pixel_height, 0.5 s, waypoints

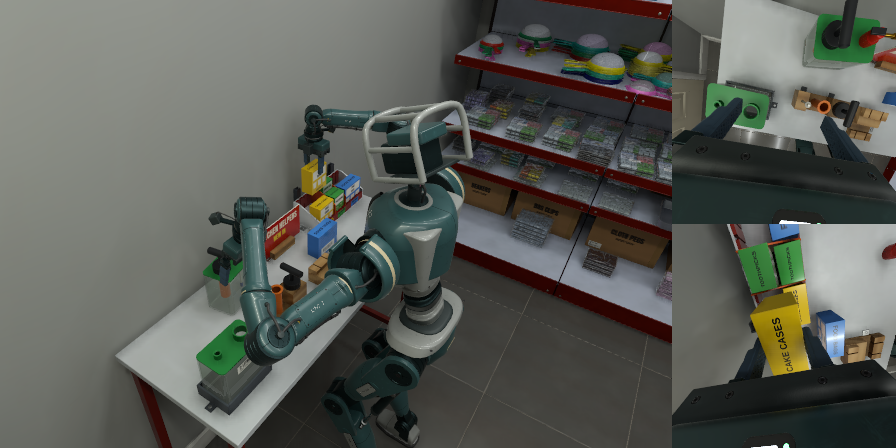R -57 922 1563, 1 100 -1, 83 -1 -55, 49. L -222 848 931, -21 97 14, 55 0 84, 110. Base. Camera 1170, 2 60 80, 100 -3 0

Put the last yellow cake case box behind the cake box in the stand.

R309167243501500500496 L240266323 B500500500
